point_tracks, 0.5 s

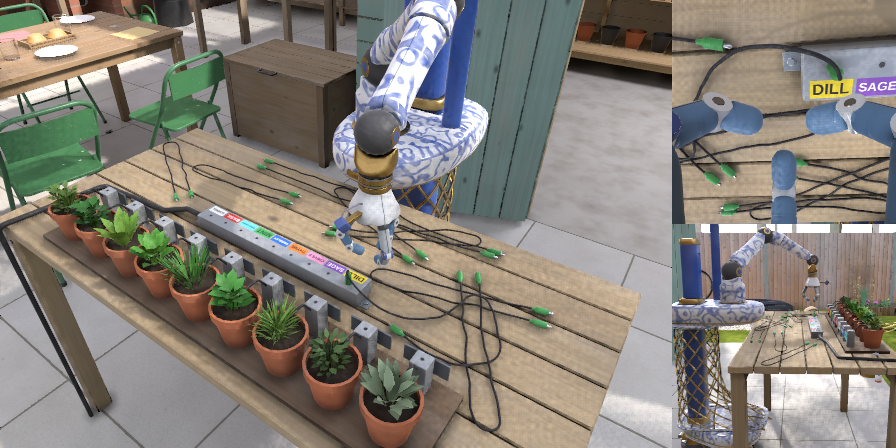R 71 58 955, 2 83 56, -33 -52 79, 32, tips 0 -24 133, 21 12 133, -21 12 133. Base. Camera 736, -1 -81 -58
0: (373.7, 199.9, 0.888)
1: (377.6, 261.6, 0.935)
2: (367.0, 245.9, 0.976)
3: (0.000, -0.024, 0.133)
4: (0.021, 0.012, 0.133)
5: (-0.021, 0.012, 0.133)
base: (0.000, 0.000, 0.000)

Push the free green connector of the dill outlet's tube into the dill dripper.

0: (416.1, 225.6, 0.812)
1: (425.9, 288.7, 0.863)
2: (398.1, 279.2, 0.887)
4: (0.021, 0.013, 0.133)
5: (-0.020, 0.012, 0.133)
